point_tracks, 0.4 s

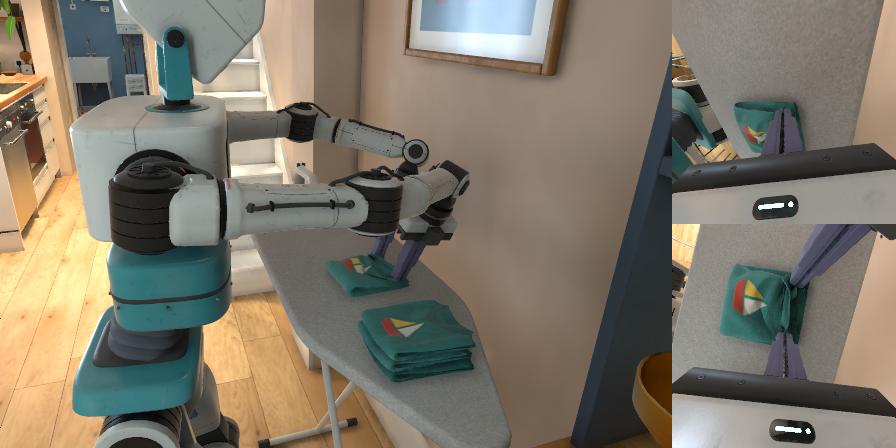R 144 112 1121, -32 78 55, 88 2 48, 4. L 104 70 1221, -35 93 6, 85 29 44, 3. Base. Camera 1434, 2 -93 -38
0: (420.4, 231.9, 1.056)
1: (394.4, 272.7, 1.115)
2: (402.9, 272.4, 1.127)
10: (394.8, 205.7, 1.214)
11: (381.2, 252.6, 1.226)
12: (373.5, 250.0, 1.215)
base: (0.000, 0.000, 0.000)

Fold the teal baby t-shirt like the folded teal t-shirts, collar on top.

0: (422.6, 231.7, 1.056)
1: (394.7, 272.7, 1.114)
2: (408.9, 271.9, 1.132)
10: (396.6, 205.3, 1.215)
11: (387.7, 253.5, 1.233)
12: (372.2, 248.8, 1.213)
